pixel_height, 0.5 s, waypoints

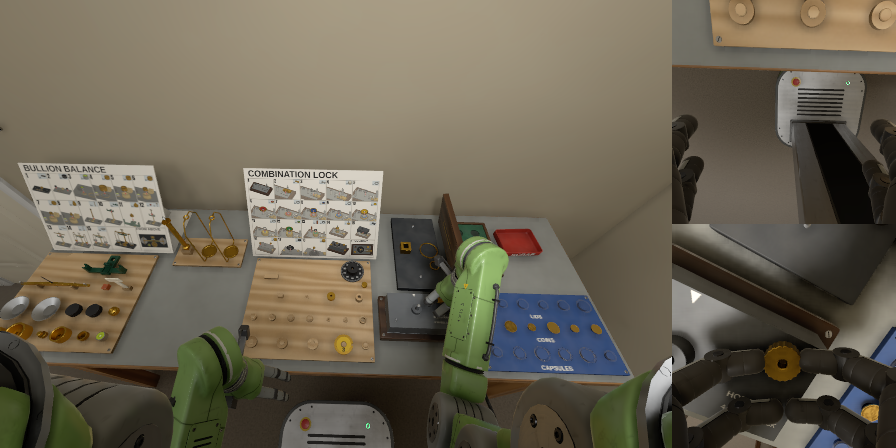R 297 744 288, 0 100 0, 90 0 44, 20, tips 19 -19 129, 18 17 130, -18 8 125, -18 -9 125. L -183 692 87, 0 100 0, 100 0 -2, 126, tips 18 74 147, 18 -74 147, -18 -74 147, -18 74 147. Base. Camera 813, 0 79 61, 100 0 0

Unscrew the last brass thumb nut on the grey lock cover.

R445301070500425500484t499506498i500490497m500499501r500501501 L251385121500500500500 B500500500
